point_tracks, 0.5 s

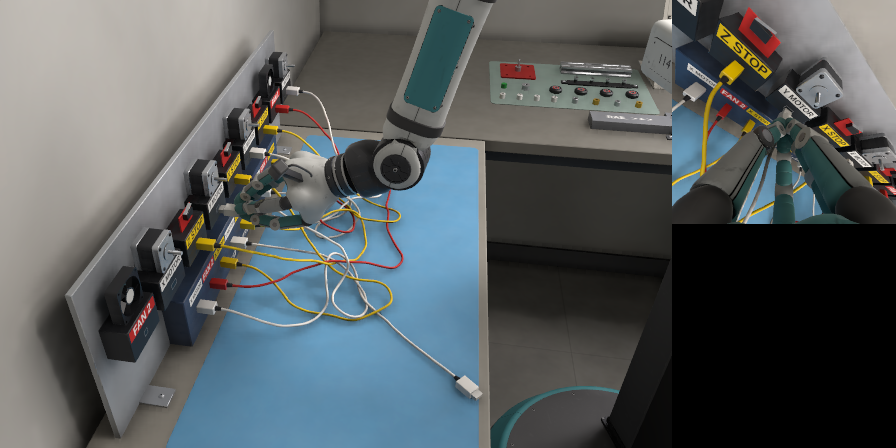R -132 -29 950, -87 24 42, 29 -45 84, 4, tips 0 -7 150, 8 0 150, 4 10 152, -7 10 148, -10 -3 149. Camera 688, -1 -81 -59
0: (315.7, 182.8, 0.899)
1: (243.6, 207.2, 0.940)
2: (250.1, 200.4, 0.960)
3: (0.000, -0.007, 0.150)
4: (0.008, 0.000, 0.150)
5: (0.004, 0.010, 0.152)
6: (-0.007, 0.010, 0.148)
7: (-0.010, -0.003, 0.149)

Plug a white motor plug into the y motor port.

0: (309.6, 181.8, 0.901)
1: (238.5, 205.6, 0.943)
2: (244.0, 200.0, 0.960)
3: (0.000, 0.005, 0.144)
4: (-0.005, 0.001, 0.144)
5: (-0.003, -0.004, 0.144)
6: (-0.001, 0.001, 0.142)
7: (0.002, 0.001, 0.142)
